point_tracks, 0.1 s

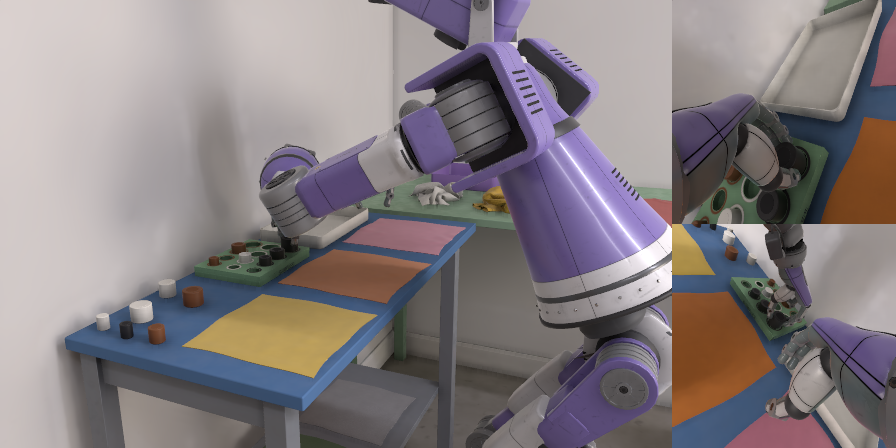R 87 -52 1492, 2 96 28, -100 3 -4, 50, tips 15 14 124, 23 79 125, 6 79 125, -10 40 66. L -107 32 1472, 2 96 27, 41 24 -88, 33, tips 15 -22 124, 23 -69 125, 6 -71 125, -10 -43 56. Base. Camera 484, -2 -96 -27
0: (371.7, 150.6, 1.459)
1: (386.6, 200.6, 1.494)
2: (357.2, 201.5, 1.491)
3: (0.015, 0.014, 0.124)
4: (0.023, 0.079, 0.125)
5: (0.006, 0.079, 0.125)
6: (-0.010, 0.040, 0.066)
10: (287.0, 186.5, 1.440)
11: (293.1, 239.9, 1.449)
12: (285.4, 234.1, 1.495)
13: (0.015, -0.022, 0.124)
14: (0.023, -0.069, 0.125)
15: (0.006, -0.071, 0.125)
16: (-0.010, -0.043, 0.056)
base: (0.000, 0.000, 0.000)

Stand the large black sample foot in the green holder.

0: (371.8, 150.6, 1.459)
1: (386.6, 200.6, 1.494)
2: (357.2, 201.5, 1.491)
10: (287.1, 188.7, 1.441)
11: (292.1, 241.1, 1.457)
12: (286.5, 236.9, 1.490)
13: (0.016, -0.036, 0.121)
14: (0.023, -0.063, 0.124)
15: (0.006, -0.064, 0.123)
16: (-0.010, -0.044, 0.056)
